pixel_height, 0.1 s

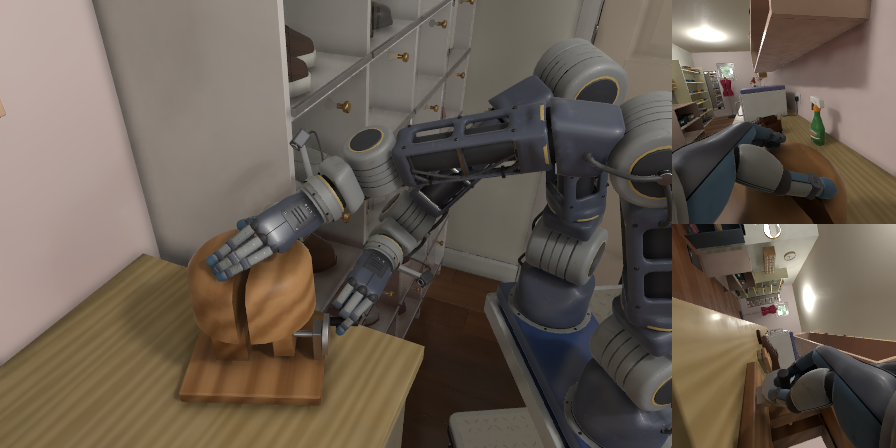R 2 562 545, -58 71 -40, -10 -55 -83, 0, tips 11 33 104, 13 49 105, 5 37 63, -8 34 55. L -138 409 538, -75 65 11, 34 24 91, 77, tips 34 4 103, 18 -85 106, 5 -87 105, -5 -93 100. Camera 618, -1 57 82, 100 2 0

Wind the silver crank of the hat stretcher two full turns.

R342328049500500500500t501498500i501495498m500500500r500500501 L234260189500500497501t478502502i500500500m498501500r495507502
